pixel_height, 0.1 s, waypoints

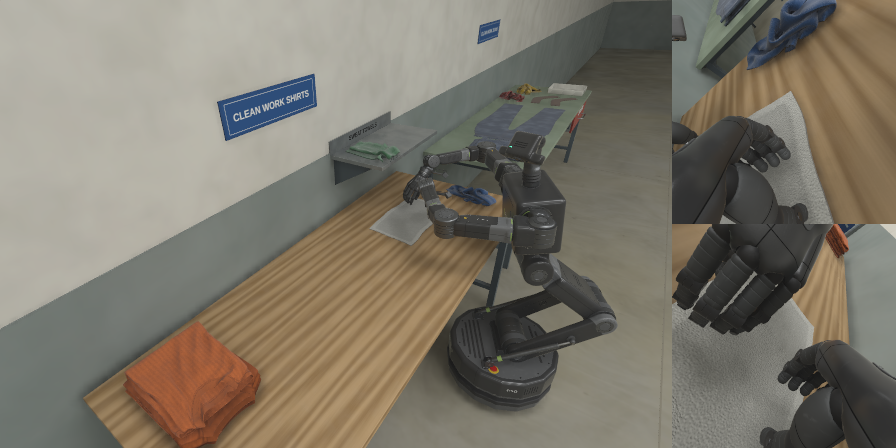R 363 979 1782, -21 97 12, -63 -4 -78, 50, tips 15 14 124, 21 79 125, 4 80 126, -12 80 121, -28 82 110. L 433 988 1651, -4 100 2, -52 0 -86, 50, tips 15 -14 125, 21 -79 126, 4 -79 125, -13 -80 121, -28 -82 110. Base. Camera 1045, -3 53 85, 100 5 0

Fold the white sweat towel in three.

R408202043496501489499t500500500i500499500m500499500r500500500l500500500 L431211042501500501501t500500500i500500500m500500500r500500500l500500500 B501500500
